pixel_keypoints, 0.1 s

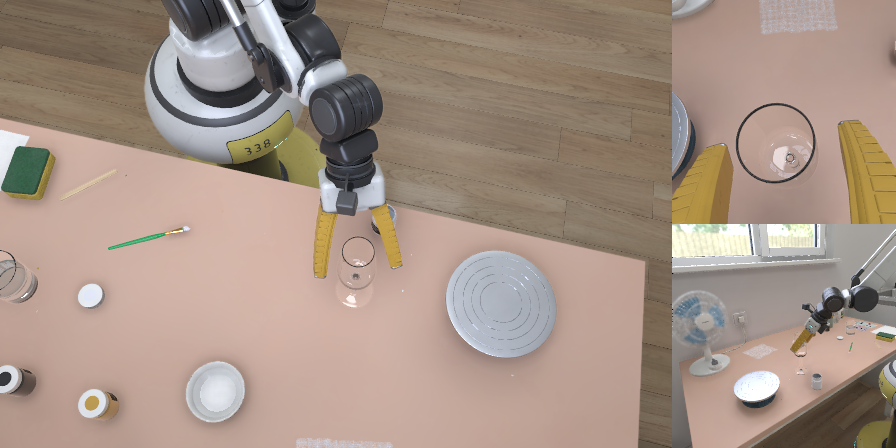R 33 66 876, 8 83 56, -99 13 -5, 92. Camera 971, 0 -39 -92

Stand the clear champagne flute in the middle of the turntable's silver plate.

R515466502543560500497569502
